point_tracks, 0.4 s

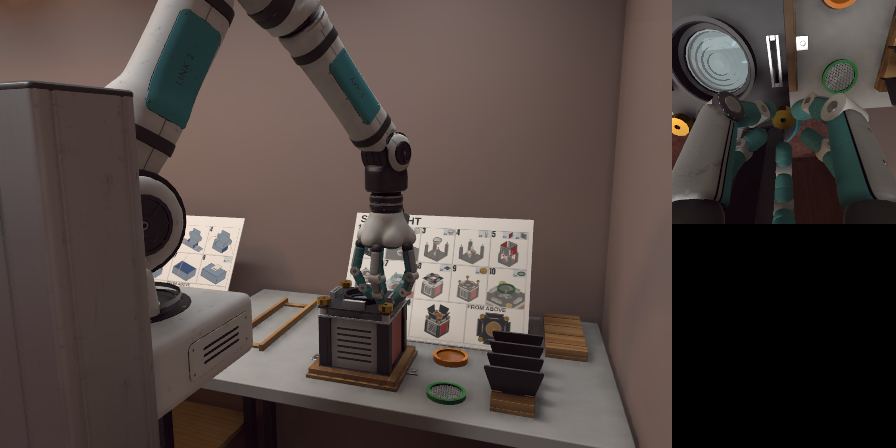R 91 124 948, 1 99 16, 18 16 -97, 36, tips 0 -26 146, 24 -8 146, 15 21 146, -16 21 147, -25 -8 146. Base. Camera 1262, -1 -99 -17
0: (385.2, 226.1, 0.928)
1: (381.0, 286.8, 0.975)
2: (389.5, 295.6, 0.921)
3: (0.000, -0.026, 0.146)
4: (0.024, -0.008, 0.146)
5: (0.015, 0.021, 0.146)
6: (-0.016, 0.021, 0.147)
7: (-0.025, -0.008, 0.146)
base: (0.000, 0.000, 0.000)

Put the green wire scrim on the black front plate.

0: (391.5, 216.5, 0.920)
1: (385.8, 277.7, 0.970)
2: (397.4, 287.1, 0.910)
3: (0.000, -0.031, 0.146)
4: (0.029, -0.009, 0.146)
5: (0.018, 0.024, 0.146)
6: (-0.018, 0.024, 0.147)
7: (-0.030, -0.009, 0.146)
